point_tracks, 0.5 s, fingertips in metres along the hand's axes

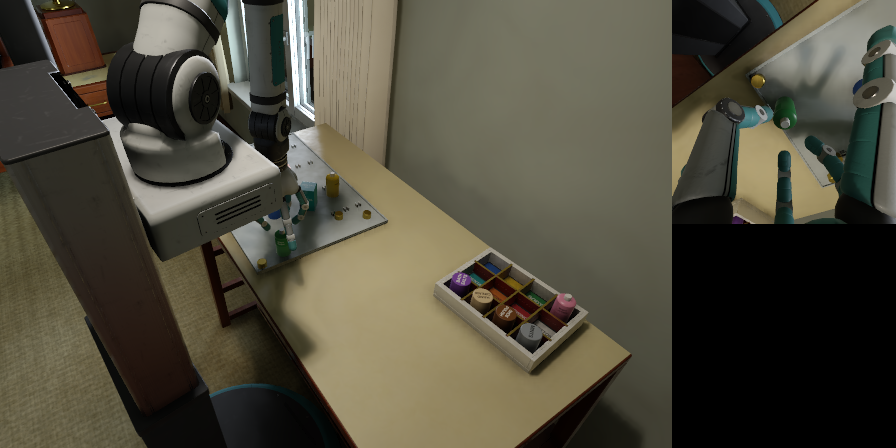R -134 -11 1076, 0 77 64, 79 -39 47, 54, tips 0 -35 146, 113 -36 129, 21 29 146, -20 28 146, -113 -37 129. Base. Camera 799, 0 -77 -64
0: (274.4, 176.5, 0.999)
1: (265.5, 224.5, 1.058)
2: (291.9, 212.5, 1.093)
3 thumb: (0.000, -0.035, 0.146)
4 index: (0.113, -0.036, 0.129)
5 middle: (0.021, 0.029, 0.146)
6 ring: (-0.020, 0.028, 0.146)
7 little: (-0.113, -0.037, 0.129)
base: (0.000, 0.000, 0.000)

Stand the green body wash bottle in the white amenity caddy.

0: (275.2, 178.5, 1.003)
1: (266.1, 226.2, 1.062)
2: (292.4, 214.2, 1.097)
4 index: (0.112, -0.036, 0.130)
5 middle: (0.021, 0.028, 0.146)
